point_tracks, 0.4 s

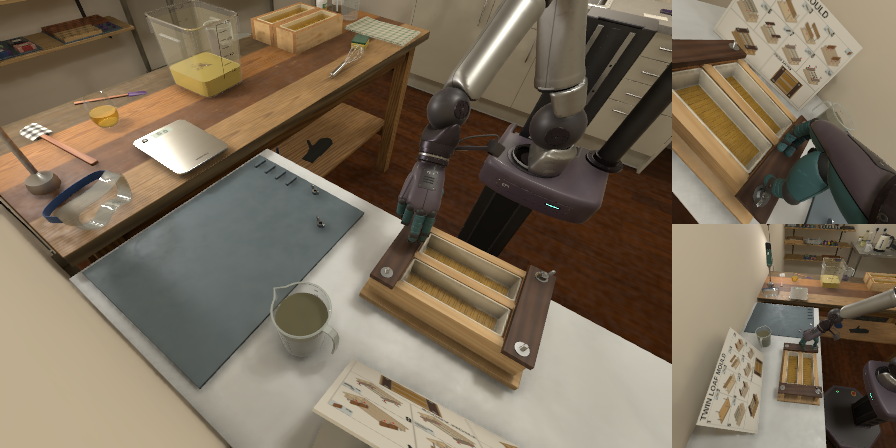R 174 8 680, -5 65 76, -32 71 -63, 38, tips 23 20 124, 24 73 125, 7 74 126, -10 40 66, -21 39 60. Base. Camera 625, 5 -65 -76
0: (433.9, 184.4, 0.589)
1: (419.8, 216.9, 0.699)
2: (415.3, 236.7, 0.662)
3: (0.023, 0.020, 0.124)
4: (0.024, 0.073, 0.125)
5: (0.007, 0.074, 0.126)
6: (-0.010, 0.040, 0.066)
7: (-0.021, 0.039, 0.060)
base: (0.000, 0.000, 0.000)

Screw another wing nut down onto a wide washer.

0: (433.9, 173.4, 0.612)
1: (419.9, 207.2, 0.720)
2: (415.9, 224.4, 0.686)
3: (0.011, 0.024, 0.124)
4: (0.024, 0.074, 0.125)
5: (0.006, 0.074, 0.126)
